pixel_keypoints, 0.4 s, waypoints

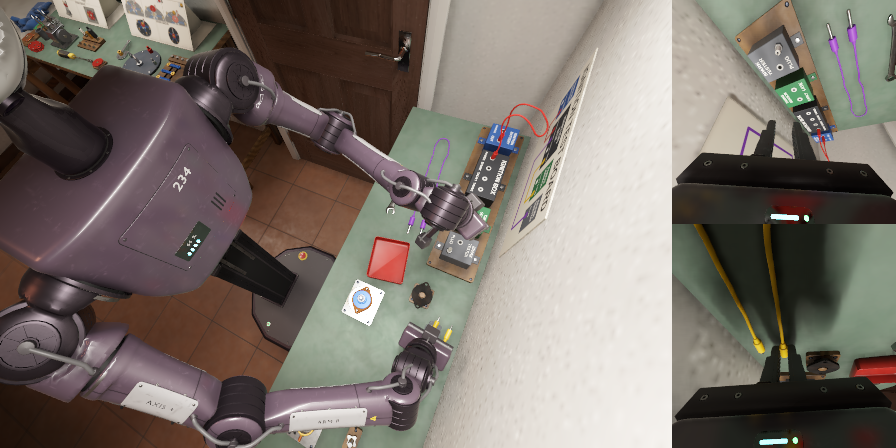R 257 273 803, 49 -14 86, -82 -41 40, 10. L 316 -19 717, 59 5 81, -49 -77 40, 23. Base. Camera 1759, -16 -38 -91

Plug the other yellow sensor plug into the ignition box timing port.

R549677437569649448562642444 L616493506625487503637508502 B500500500
